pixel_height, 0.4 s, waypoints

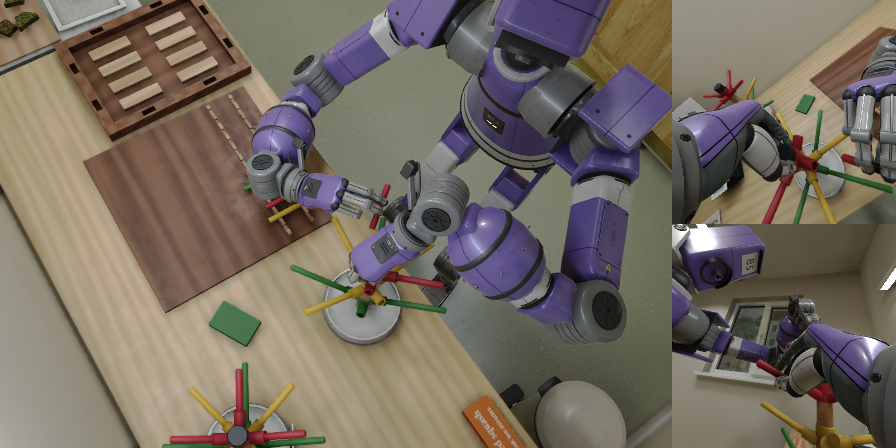R 139 1025 483, 93 29 -24, 17 -90 -41, 6, tips 14 37 124, 24 57 125, 6 58 125, -11 43 56. L 128 1008 366, 13 99 11, 86 -17 47, 22, tips 15 -24 124, 23 -60 125, 6 -63 124, -10 -43 56. Base. Camera 1266, 6 92 40, 100 -6 0

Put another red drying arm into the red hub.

R384222242497495487494t502524490i497488495m500488494r500500500 L372265252501500499485t502471490i499507498m500510497r500500500 B500500500
